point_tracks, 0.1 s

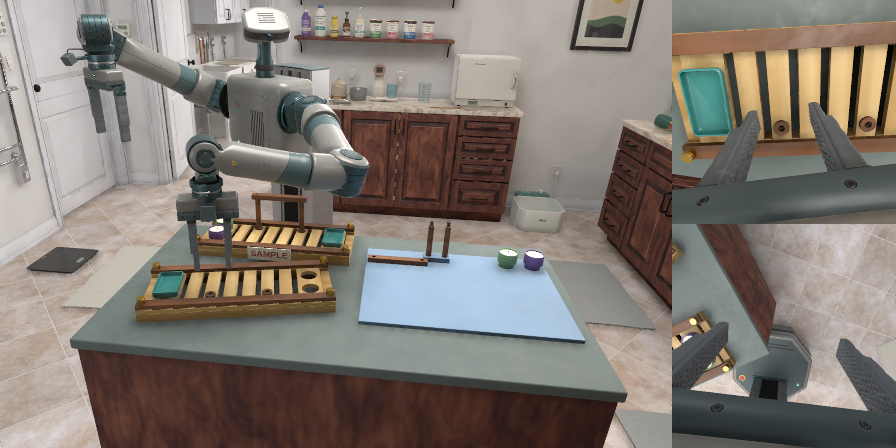R -602 -247 1312, -2 91 41, -75 -28 59, 128. L -283 90 1118, -3 92 40, 98 -6 21, 58. Base. Camera 636, 2 -91 -40
0: (104.3, 85.9, 1.263)
1: (125.6, 136.4, 1.268)
2: (99.1, 127.1, 1.355)
10: (208.0, 213.9, 1.070)
11: (229.4, 260.8, 1.126)
12: (194.3, 263.5, 1.110)
base: (0.000, 0.000, 0.000)

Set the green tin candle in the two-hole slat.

0: (104.2, 85.9, 1.263)
1: (125.4, 136.5, 1.268)
2: (99.0, 127.1, 1.356)
10: (242.8, 211.1, 1.074)
11: (262.6, 257.1, 1.134)
12: (228.4, 261.0, 1.113)
